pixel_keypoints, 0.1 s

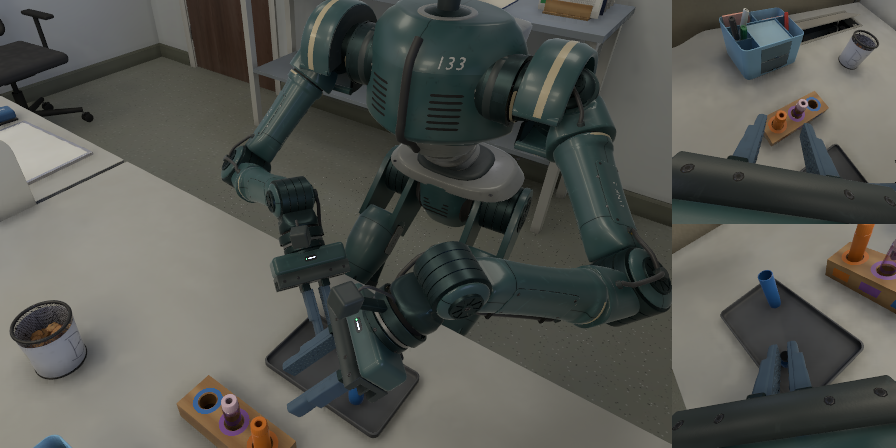R -14 157 759, 27 95 -16, -94 22 -28, 11. L -42 178 564, -75 59 30, -17 -61 77, 42. Base. Camera 1377, 0 -79 -61

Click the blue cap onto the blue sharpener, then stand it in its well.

R469540500496652498483657502 L550647493463698494469770493 B500500500
